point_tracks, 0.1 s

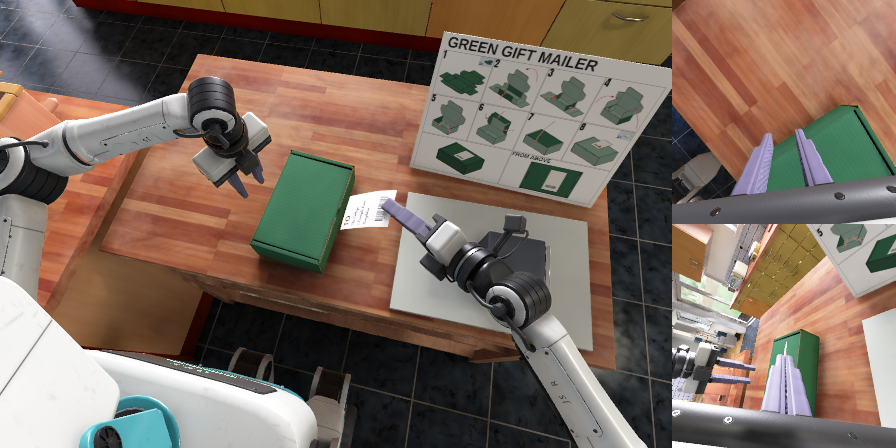R 100 -29 643, -53 -50 69, 52 45 73, 0. L -178 -82 742, -2 32 95, 68 -69 25, 34. Base. Camera 1614, -5 -38 -92
0: (439.0, 242.3, 0.561)
1: (388.1, 204.1, 0.636)
2: (392.7, 209.5, 0.651)
10: (235.5, 154.8, 0.629)
11: (258.9, 175.0, 0.749)
12: (239.6, 192.2, 0.736)
base: (0.000, 0.000, 0.000)

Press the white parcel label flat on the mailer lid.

0: (428.8, 239.2, 0.564)
1: (380.0, 201.3, 0.640)
2: (384.7, 206.7, 0.655)
10: (235.4, 154.7, 0.628)
11: (258.8, 174.9, 0.749)
12: (239.6, 192.1, 0.735)
